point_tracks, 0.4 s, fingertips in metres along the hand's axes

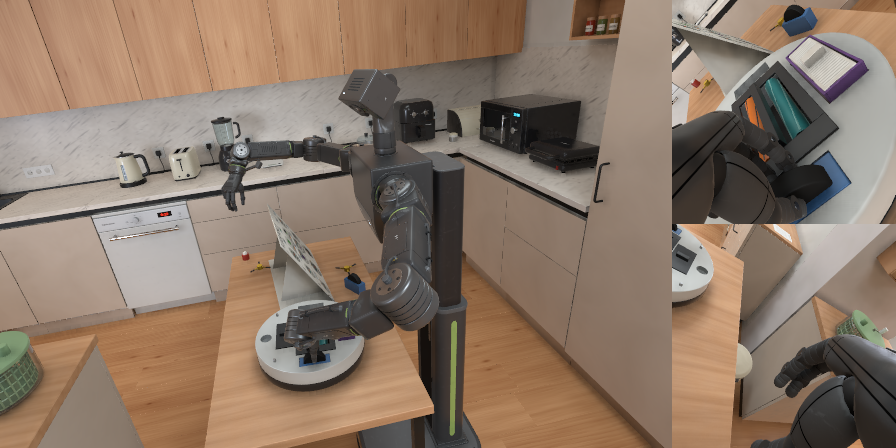R -365 -69 1451, 11 91 41, -35 42 -84, 45, tips 13 10 104, 20 68 105, 6 68 105, -8 34 56, -18 33 50. L -57 350 1037, 12 90 42, 11 41 -91, 12, tips 11 -25 104, 20 -50 105, 0 -50 104, -9 -36 47, -19 -35 43. Base. Camera 1661, -11 -91 -41
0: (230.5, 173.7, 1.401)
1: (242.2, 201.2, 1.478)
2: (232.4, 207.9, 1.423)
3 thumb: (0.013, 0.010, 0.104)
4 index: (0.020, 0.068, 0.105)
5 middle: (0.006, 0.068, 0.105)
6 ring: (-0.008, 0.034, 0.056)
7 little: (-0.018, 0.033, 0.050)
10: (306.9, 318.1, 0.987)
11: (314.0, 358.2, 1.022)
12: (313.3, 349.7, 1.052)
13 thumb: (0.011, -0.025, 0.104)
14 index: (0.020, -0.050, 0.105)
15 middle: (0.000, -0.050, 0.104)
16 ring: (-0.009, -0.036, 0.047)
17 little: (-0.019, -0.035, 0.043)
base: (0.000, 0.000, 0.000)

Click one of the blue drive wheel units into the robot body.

0: (230.4, 173.9, 1.401)
1: (242.1, 201.4, 1.478)
2: (232.4, 208.1, 1.423)
5 middle: (0.005, 0.068, 0.105)
7 little: (-0.018, 0.033, 0.049)
10: (306.3, 318.0, 0.986)
11: (313.5, 358.7, 1.020)
12: (312.6, 349.3, 1.052)
13 thumb: (0.011, -0.023, 0.104)
14 index: (0.020, -0.052, 0.105)
15 middle: (0.001, -0.052, 0.105)
17 little: (-0.019, -0.035, 0.042)
